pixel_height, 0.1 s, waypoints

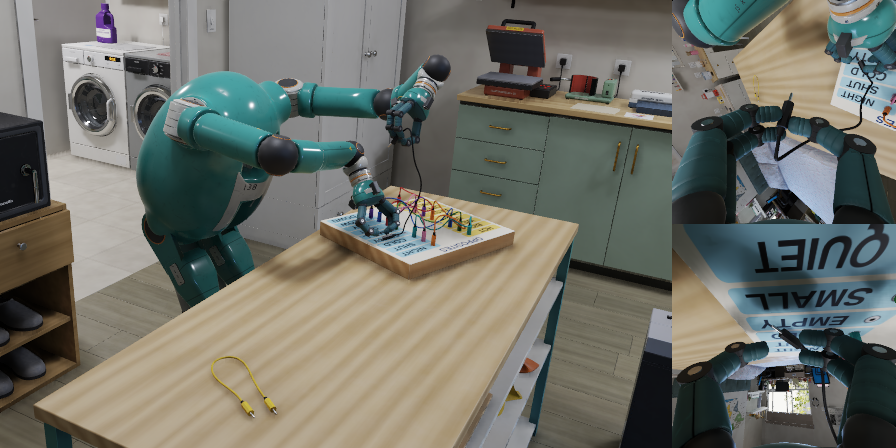R 161 642 1639, 41 76 -50, 77 0 64, 29, tips 0 -24 129, 12 23 131, -12 22 130. L 173 390 1643, -43 68 -60, 59 71 39, 2, tips 0 12 130, 12 -10 131, -12 -5 130. Base. Camera 705, 2 35 94, 100 -6 0

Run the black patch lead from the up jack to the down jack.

R381230070517500514501t500500500i500500501m500500501 L394127345501500499498t500496498i500508496m500500500 B500500500
